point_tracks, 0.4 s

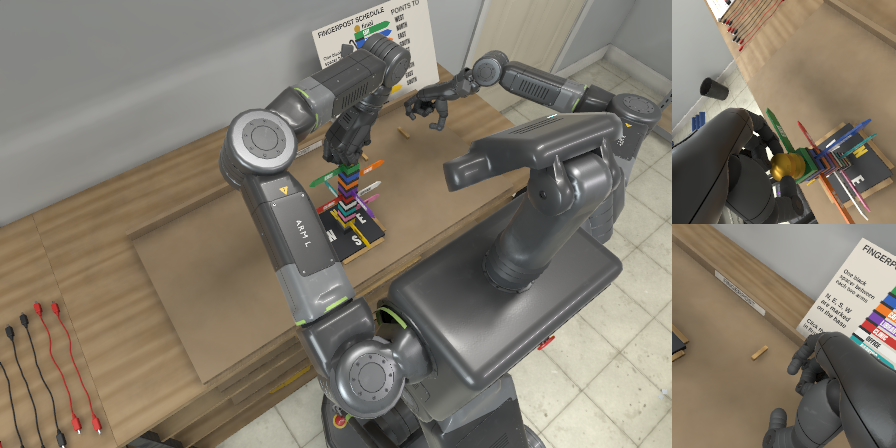R 227 -263 1144, -19 72 67, -82 -49 30, 25, tips 16 19 106, 16 75 108, 6 43 74, -10 40 66, -21 39 60. L 32 -143 908, 22 47 86, 82 -56 10, 12, tips 18 -27 106, 18 -65 107, 7 -44 70, -9 -40 63, -21 -39 57. Base. Camera 1004, 1 -53 -85
0: (435.8, 81.8, 1.063)
1: (427.8, 127.8, 1.137)
2: (412.9, 120.6, 1.151)
3: (0.016, 0.019, 0.106)
4: (0.016, 0.075, 0.108)
5: (0.006, 0.043, 0.074)
6: (-0.010, 0.040, 0.066)
7: (-0.021, 0.039, 0.060)
10: (338.0, 116.4, 0.805)
11: (356.4, 150.9, 0.909)
12: (343.8, 159.3, 0.906)
13: (0.018, -0.027, 0.106)
14: (0.018, -0.065, 0.107)
15: (0.007, -0.044, 0.070)
16: (-0.009, -0.040, 0.063)
17: (-0.021, -0.039, 0.057)
base: (0.000, 0.000, 0.000)

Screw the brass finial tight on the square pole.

0: (435.9, 81.9, 1.063)
1: (428.0, 127.8, 1.137)
2: (413.0, 120.6, 1.151)
3: (0.016, 0.018, 0.106)
5: (0.006, 0.043, 0.073)
7: (-0.021, 0.039, 0.059)
10: (338.3, 109.3, 0.815)
11: (354.2, 155.5, 0.904)
12: (344.9, 155.7, 0.909)
13: (0.018, -0.031, 0.105)
14: (0.018, -0.060, 0.105)
15: (0.007, -0.044, 0.066)
16: (-0.010, -0.040, 0.059)
17: (-0.021, -0.040, 0.053)
